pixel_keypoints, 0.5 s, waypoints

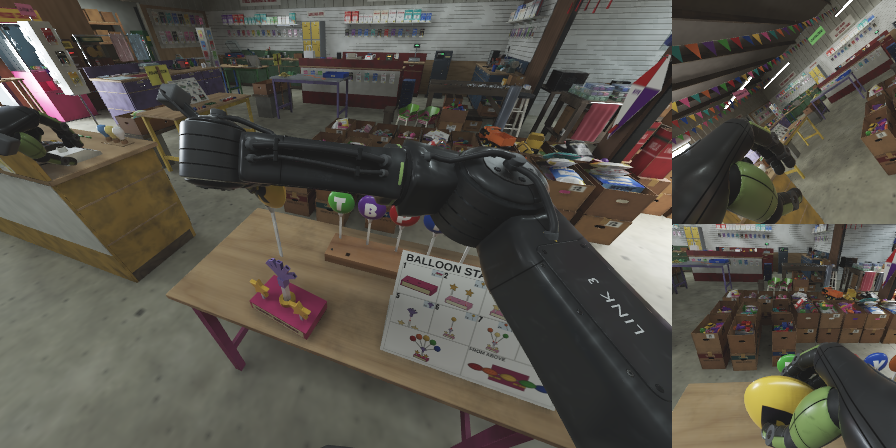R -144 -89 466, -37 30 88, 63 -61 48, 40, tips 15 17 125, 21 72 125, 4 72 125, -13 71 122, -27 90 109. L -540 -148 466, -9 19 98, 10 98 -18, 22, tips 16 -28 125, 24 -65 126, 6 -66 125, -10 -40 66, -21 -39 60. Base. Camera 699, 0 -77 -63

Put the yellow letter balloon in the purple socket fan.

R433380487418442499435425483t500510499i500495499m500498499r500498499l500500500 L149331488229405492232376491t500500500i500500500m500500500r500500500l500500500 B499501500
